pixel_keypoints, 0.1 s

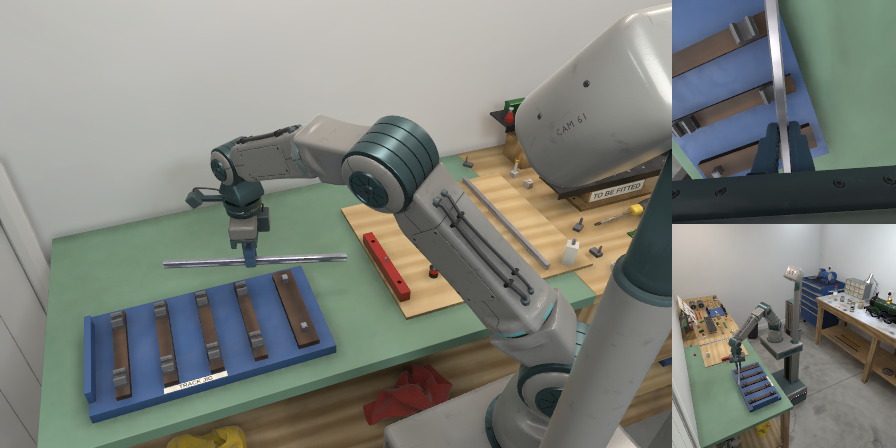R -166 67 1087, 1 78 63, -5 -63 78, 10. Camera 846, -1 -78 -63

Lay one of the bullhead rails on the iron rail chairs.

R379488486388566490388556484
